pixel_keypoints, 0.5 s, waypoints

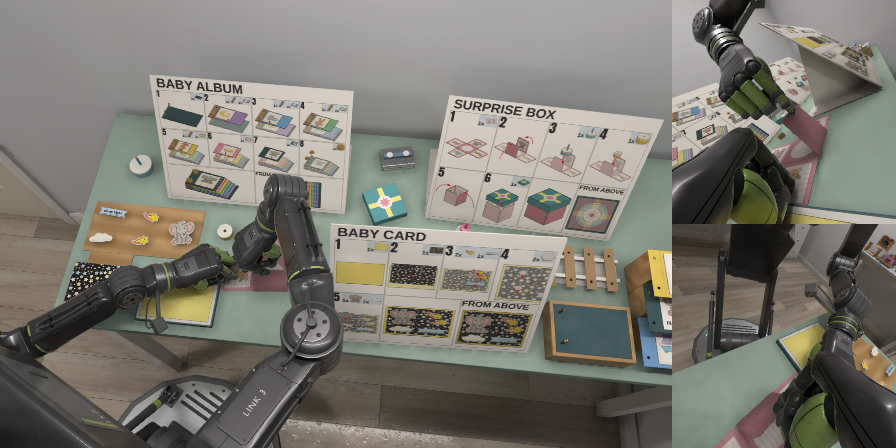R -147 98 1130, 17 51 84, -91 41 -6, 0, tips 22 44 80, 18 45 124, 6 44 75, -10 40 66, -22 38 59. L -228 114 1196, 51 21 84, -75 59 30, 0, tips 21 -44 80, 17 -47 124, 6 -44 75, -10 -40 66, -22 -39 59. Base. Camera 1147, 0 -42 -91

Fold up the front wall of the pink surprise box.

R415521541436558537429563537t500500500i500502501m500500501r500500500l500500500 L358564504393579504400572504t500500500i499498501m500500500r500500500l500500500 B500500500
